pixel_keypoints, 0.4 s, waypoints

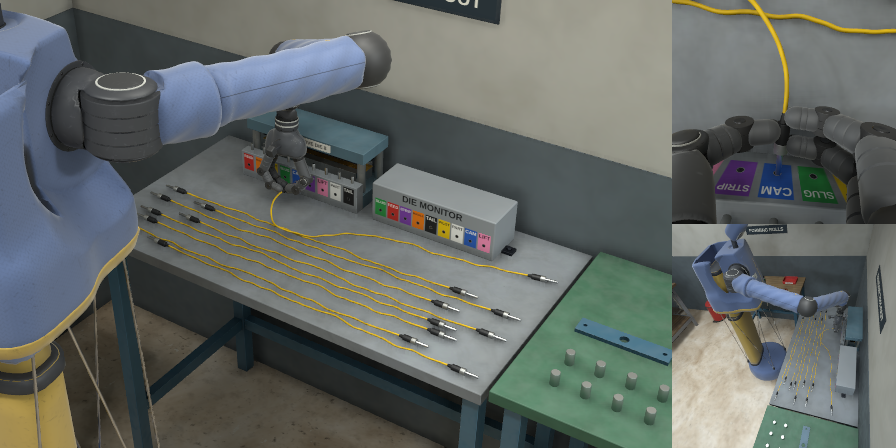R -132 -86 2660, -5 88 48, -86 -28 43, 4, tips 0 -15 158, 15 10 159, -15 13 159. Base. Camera 1414, 0 -84 -55

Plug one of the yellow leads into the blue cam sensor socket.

R455380507457444507452442506t500516490i500486492m500485491 B500500500
